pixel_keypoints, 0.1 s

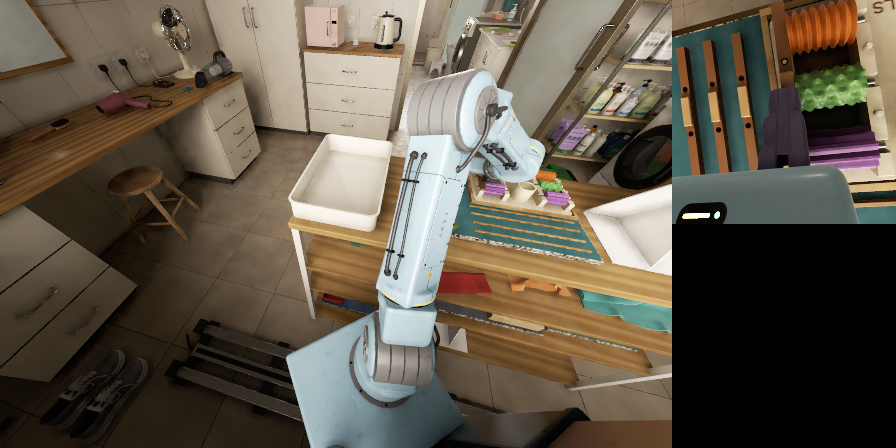R 463 -169 711, 20 -12 97, 96 20 -17, 0. Base. Camera 493, 0 -66 -75

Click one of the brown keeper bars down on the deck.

R666412487640418492652422487 B500500500
